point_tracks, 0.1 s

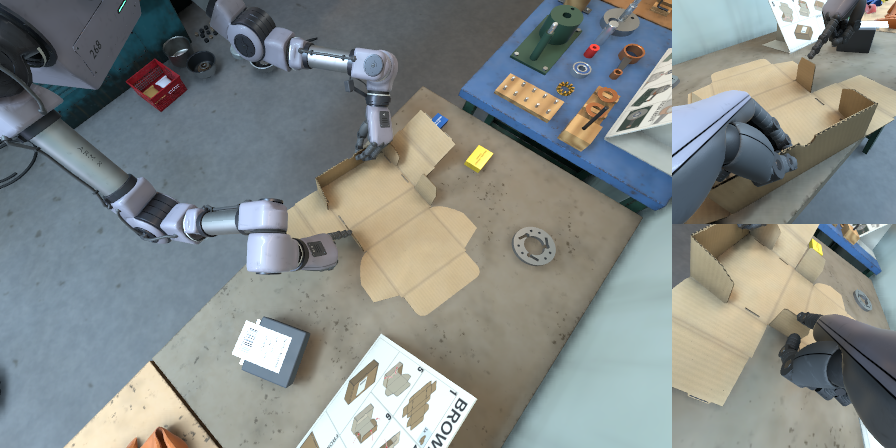R -48 82 751, -8 42 90, 88 -39 26, 0, tips 32 83 87, 30 145 95, 5 40 64, -11 38 59, -27 36 54. L 66 -196 862, -39 49 78, -41 -85 33, 0, tips 16 -40 124, 21 -53 124, 5 -50 125, -12 -43 56, -28 -40 50. Base. Camera 802, -5 -35 -93
0: (316.6, 238.1, 0.642)
1: (311.6, 258.4, 0.748)
2: (318.9, 255.0, 0.753)
3: (0.032, 0.083, 0.087)
4: (0.030, 0.145, 0.095)
5: (0.005, 0.040, 0.064)
6: (-0.011, 0.038, 0.059)
7: (-0.027, 0.036, 0.054)
10: (380.1, 121.5, 0.769)
11: (356.9, 150.6, 0.866)
12: (360.0, 156.2, 0.859)
13: (0.016, -0.040, 0.124)
14: (0.021, -0.053, 0.124)
15: (0.005, -0.050, 0.125)
16: (-0.012, -0.043, 0.056)
17: (-0.028, -0.040, 0.050)
base: (0.000, 0.000, 0.000)

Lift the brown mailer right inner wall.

0: (294.4, 247.0, 0.626)
1: (292.3, 266.8, 0.732)
2: (299.8, 263.0, 0.737)
3: (0.032, 0.083, 0.088)
4: (0.030, 0.146, 0.093)
7: (-0.027, 0.037, 0.054)
10: (378.9, 122.9, 0.777)
11: (355.9, 151.3, 0.874)
12: (359.0, 156.8, 0.868)
13: (0.020, -0.078, 0.102)
14: (0.020, -0.035, 0.115)
15: (0.005, -0.032, 0.114)
17: (-0.027, -0.039, 0.051)
